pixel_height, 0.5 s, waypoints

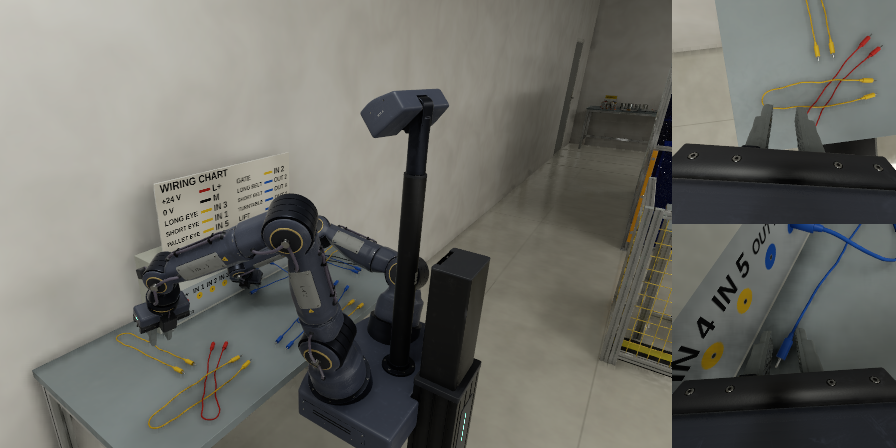R -309 845 1493, 9 71 70, 99 0 -14, 26. L -407 637 859, -26 93 27, 74 0 68, 26. Base. Camera 890, 1 37 93, 100 -2 0

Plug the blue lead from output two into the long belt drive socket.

R252289018500501500500 L160336253 B500500500
